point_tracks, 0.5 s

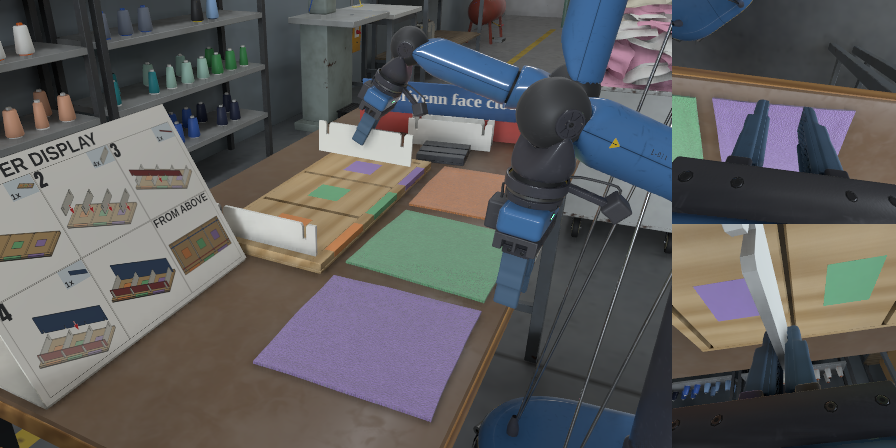R 56 -192 1314, -40 72 57, -43 40 -81, 10. L 217 79 741, -6 88 47, -52 38 -77, 30. Base. Camera 527, -1 -90 -44
0: (385.2, 89.0, 1.245)
1: (363.2, 133.4, 1.326)
2: (357.9, 137.3, 1.302)
10: (531.4, 199.6, 0.684)
11: (504.9, 296.5, 0.722)
12: (516.8, 277.6, 0.761)
base: (0.000, 0.000, 0.000)

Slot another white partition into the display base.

0: (351.4, 106.2, 1.162)
1: (329.0, 152.6, 1.240)
2: (324.5, 155.6, 1.224)
10: (531.5, 199.7, 0.684)
11: (504.9, 296.6, 0.722)
12: (516.8, 277.7, 0.761)
